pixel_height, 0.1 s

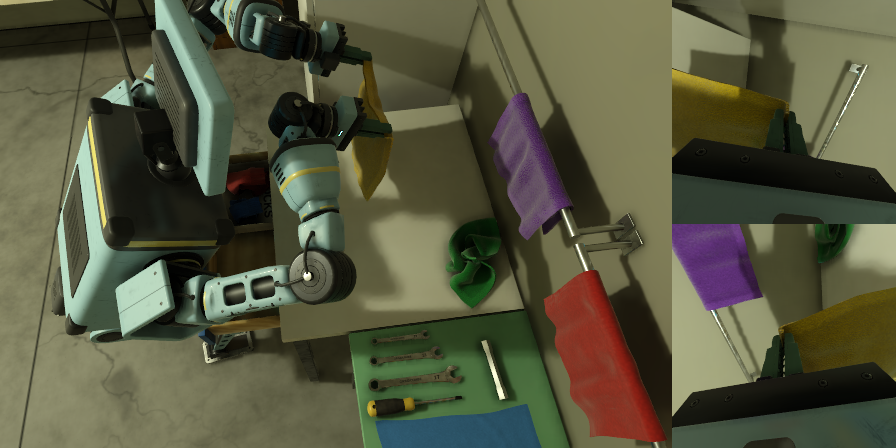R 94 761 597, 90 40 15, -40 92 -7, 4. L 59 761 803, 90 41 16, 40 -91 6, 4. Base. Camera 1212, -1 90 45, 100 1 0

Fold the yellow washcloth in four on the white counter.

R381132449499501507496 L361059449499500507502 B500500500
